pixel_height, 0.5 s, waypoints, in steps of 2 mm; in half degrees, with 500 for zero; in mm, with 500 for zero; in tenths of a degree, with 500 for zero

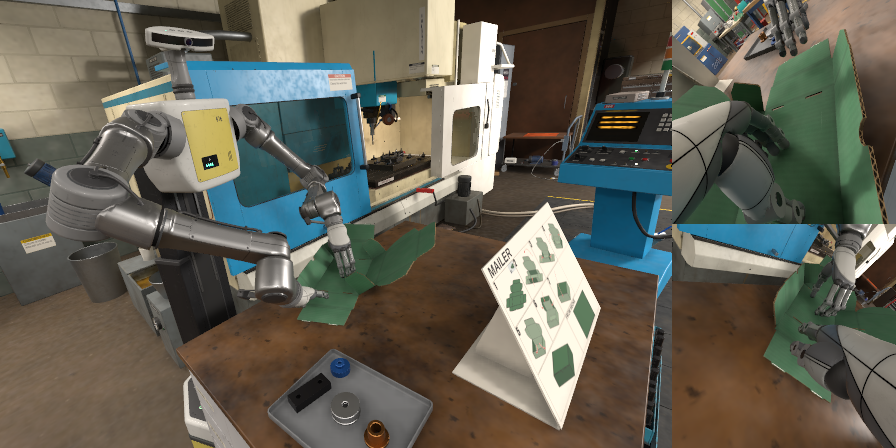R -136 527 657, 1 100 0, 29 0 96, 40, tips 30 105 101, 29 155 105, 5 166 110, -19 156 105. L -30 535 961, 9 100 1, -24 2 97, 65, tips 12 -10 134, 25 -91 135, 6 -92 135, -11 -92 131. Base. Camera 1404, -3 36 93, 100 9 0

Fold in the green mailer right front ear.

R265329425500500501499t500500500m500500500r500499500 L340269430501501500501t500499501i503496501m500500500r500500500 B500500500
